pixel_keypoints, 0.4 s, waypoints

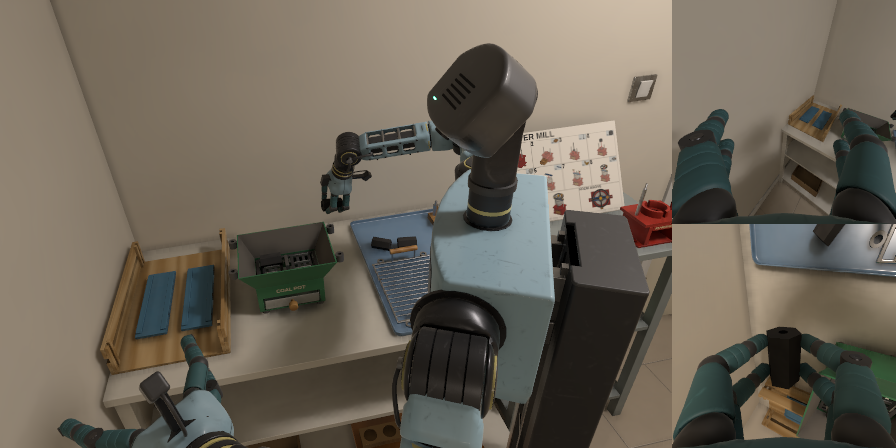R -10 -60 1394, -19 60 78, 27 79 -54, 30, tips 19 -23 131, 19 22 131, -19 23 131, -19 -23 131. L -201 180 495, -68 -16 72, 69 -48 55, 112, tips 19 66 131, 19 -66 131, -19 -66 131, -19 66 131. Base. Camera 897, -6 -84 -54

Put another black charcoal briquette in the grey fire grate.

R466445426465486425468500427t500504499i500494499m500494499r500508498 L360843500
